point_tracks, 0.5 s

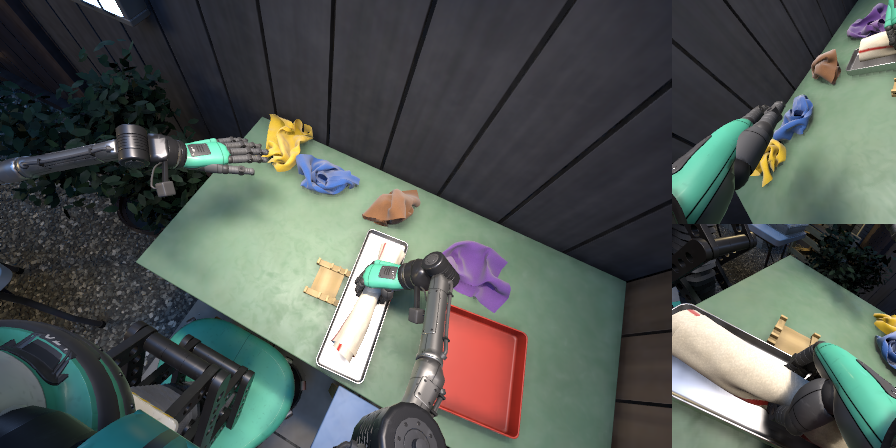R 85 185 774, -13 61 79, -92 -37 14, 19, tips 18 27 124, 21 65 125, 4 58 124, -12 57 122, -28 63 109. L -259 -110 751, 11 37 92, -87 48 -9, 30, tips 56 -104 74, 27 -143 97, 4 -154 102, -17 -145 97, -40 -123 85. Base. Camera 1560, 5 -43 -90
0: (380.0, 273.2, 0.680)
1: (375.8, 298.8, 0.771)
2: (361.3, 292.5, 0.777)
3: (0.018, 0.027, 0.124)
4: (0.021, 0.065, 0.125)
5: (0.004, 0.058, 0.124)
6: (-0.012, 0.057, 0.122)
7: (-0.028, 0.063, 0.109)
10: (205.8, 149.6, 0.641)
11: (220.8, 183.0, 0.749)
12: (239.1, 173.7, 0.754)
13: (0.056, -0.104, 0.074)
14: (0.027, -0.143, 0.097)
15: (0.004, -0.154, 0.102)
16: (-0.017, -0.145, 0.097)
17: (-0.040, -0.123, 0.085)
base: (0.000, 0.000, 0.000)

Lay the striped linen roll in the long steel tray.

0: (378.8, 272.5, 0.684)
1: (371.3, 296.8, 0.777)
2: (362.9, 293.2, 0.780)
3: (0.017, 0.044, 0.119)
4: (0.021, 0.054, 0.123)
5: (0.004, 0.057, 0.123)
7: (-0.027, 0.061, 0.109)
10: (205.7, 149.5, 0.640)
11: (220.8, 182.9, 0.749)
12: (239.0, 173.6, 0.753)
13: (0.056, -0.104, 0.075)
17: (-0.040, -0.122, 0.086)
